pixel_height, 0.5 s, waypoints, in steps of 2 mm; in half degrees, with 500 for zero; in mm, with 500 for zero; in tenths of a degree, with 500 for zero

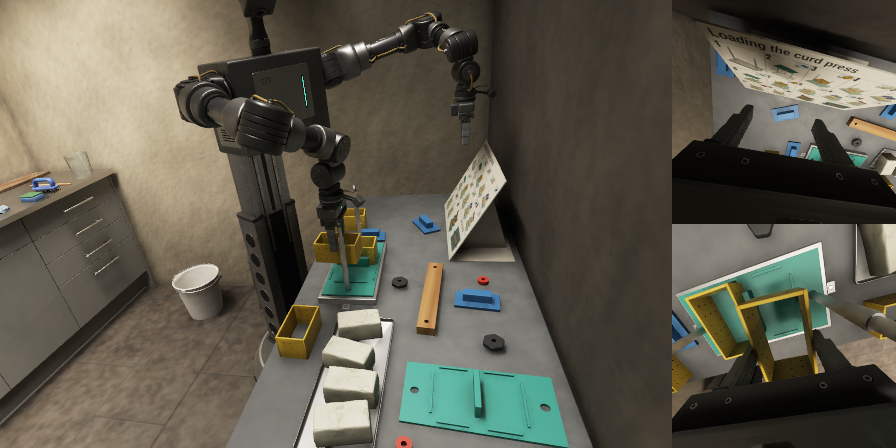R -65 536 981, -1 100 -1, -27 -1 -96, 73. L 391 369 1295, 1 100 0, -21 0 -98, 82. Base. Camera 1486, -6 44 90, 99 13 0

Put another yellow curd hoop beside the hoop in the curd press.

R347240472501493499496 L463136559 B500500500
